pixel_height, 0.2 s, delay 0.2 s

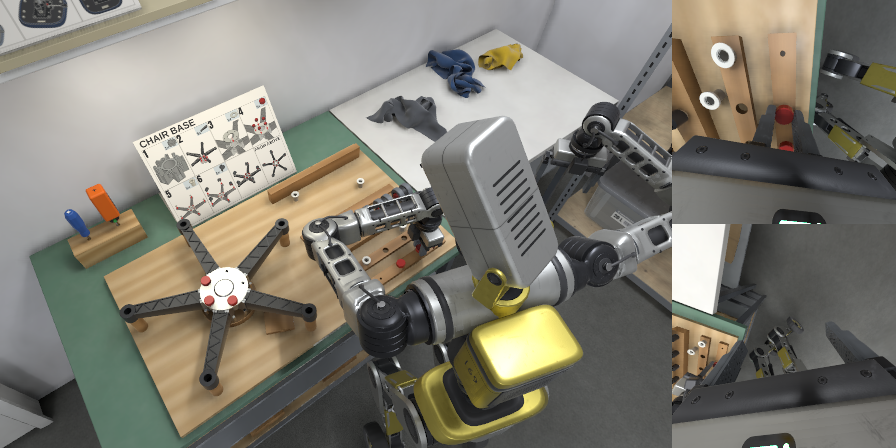R 576 867 748, 0 100 0, 96 0 -29, 110. L 234 1065 677, 0 100 1, 36 1 -93, 24. Base. Camera 1124, 0 81 58, 100 1 0

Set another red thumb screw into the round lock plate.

L412238107499477500496
